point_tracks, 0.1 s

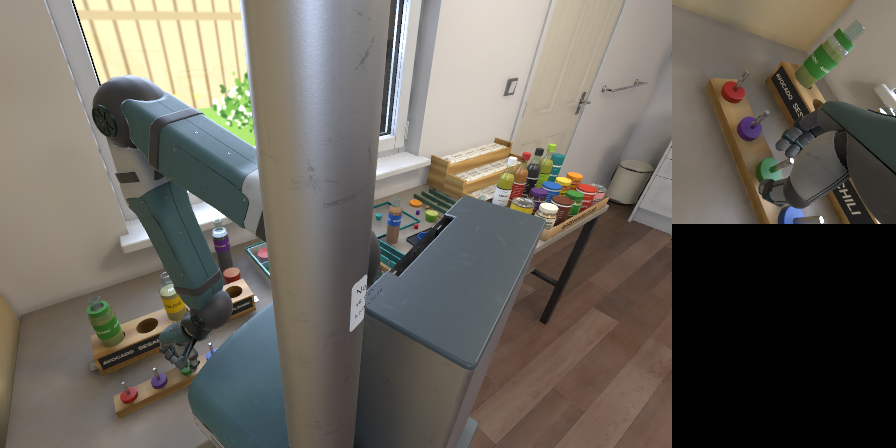R -346 314 780, -2 85 53, -90 -24 36, 40, tips 16 21 124, 21 75 125, 4 77 125. Base. Camera 1518, 2 -85 -53
0: (170.9, 324.5, 0.717)
1: (193.1, 366.2, 0.770)
2: (173.6, 356.0, 0.791)
3: (0.016, 0.021, 0.124)
4: (0.021, 0.075, 0.125)
5: (0.004, 0.077, 0.125)
base: (0.000, 0.000, 0.000)

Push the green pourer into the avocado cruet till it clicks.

0: (172.6, 329.5, 0.725)
1: (193.2, 369.7, 0.779)
2: (176.1, 360.8, 0.798)
3: (0.016, 0.028, 0.123)
4: (0.021, 0.071, 0.124)
5: (0.004, 0.075, 0.124)
